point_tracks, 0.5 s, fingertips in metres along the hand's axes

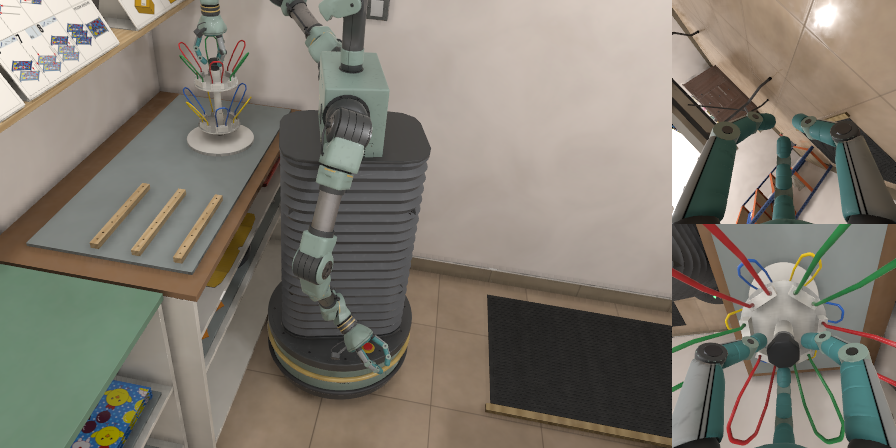R -405 -547 1873, -5 80 60, -68 -47 56, 45, tips 0 -31 147, 27 15 147, -26 15 147. L 138 440 1737, 63 78 -4, -45 40 80, 24, tips 0 20 146, 17 -10 147, -17 -10 146. Base. Camera 1781, 5 -80 -60
0: (210.5, 22.1, 1.800)
1: (218.9, 61.6, 1.854)
2: (208.0, 55.6, 1.891)
3 thumb: (0.000, -0.031, 0.147)
4 index: (0.027, 0.015, 0.147)
5 middle: (-0.026, 0.015, 0.147)
10: (355.3, 335.1, 1.741)
11: (376.2, 366.9, 1.754)
12: (383.4, 364.2, 1.719)
13 thumb: (0.000, 0.020, 0.146)
14 index: (0.017, -0.010, 0.147)
15 middle: (-0.017, -0.010, 0.146)
base: (0.000, 0.000, 0.000)

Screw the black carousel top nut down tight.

0: (210.4, 22.1, 1.800)
1: (217.6, 61.0, 1.857)
2: (209.2, 56.1, 1.888)
3 thumb: (0.000, -0.024, 0.147)
4 index: (0.020, 0.011, 0.147)
5 middle: (-0.020, 0.012, 0.147)
10: (355.3, 335.0, 1.741)
11: (376.2, 366.9, 1.754)
12: (383.4, 364.1, 1.719)
